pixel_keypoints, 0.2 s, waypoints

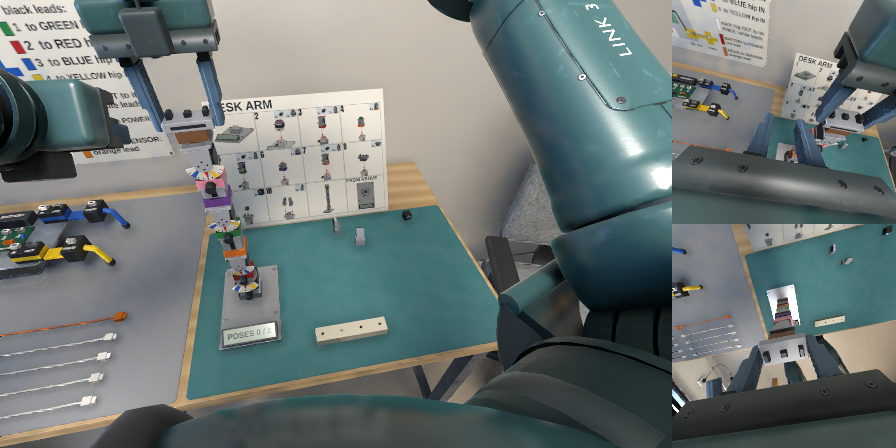R -177 -130 373, 1 72 70, 98 -15 14, 57. L -255 -95 335, -15 -17 97, 98 -13 13, 30. Base. Head -30 45. Camera 561, 0 -71 -71

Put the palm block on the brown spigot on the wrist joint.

R314174525327353521384345517 L164341501 B500500500 E501500
